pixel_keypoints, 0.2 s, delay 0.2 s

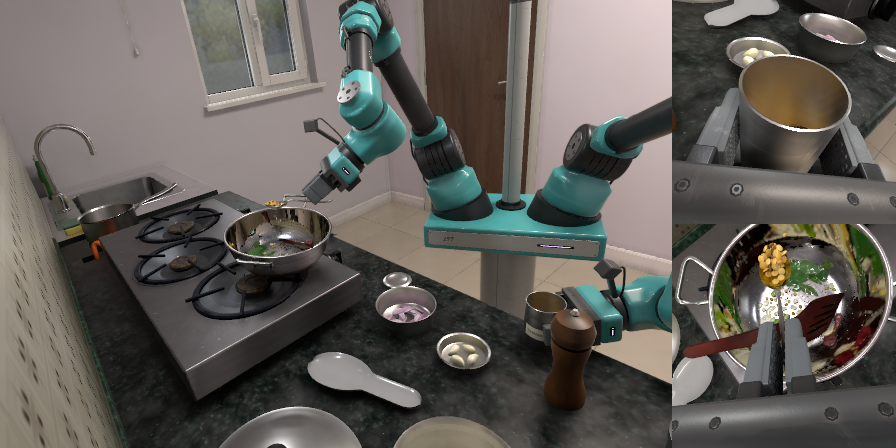R -49 -63 823, -72 66 20, -11 -39 92, 7. L 359 168 690, -97 20 17, 7 -42 91, 61. Camera 528, -13 -90 -41

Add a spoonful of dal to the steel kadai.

R515395487477461509475455499 L779627501694617514717673486
